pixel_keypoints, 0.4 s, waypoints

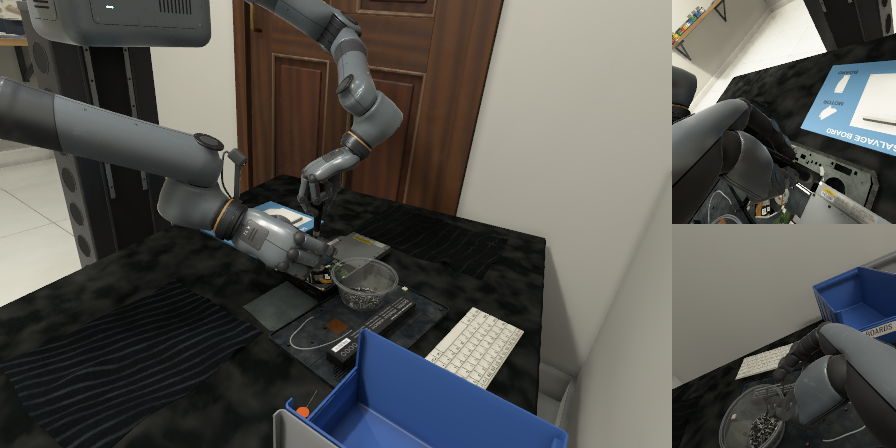R -24 42 655, 68 28 67, 56 39 -73, 9, tips 17 29 123, 25 64 125, 6 44 75, -13 40 67. L -36 -35 849, -9 89 44, 94 -7 34, 8, tips 16 -34 123, 25 -58 124, 6 -59 124, -14 -43 56. Base. Camera 960, 7 -90 -44

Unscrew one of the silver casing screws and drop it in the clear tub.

R425507500481532497488542503t500500500i500500500m500499500r500501500 L487391501486476489479471511t506463482i498520490m500518489r500500500 B500500500
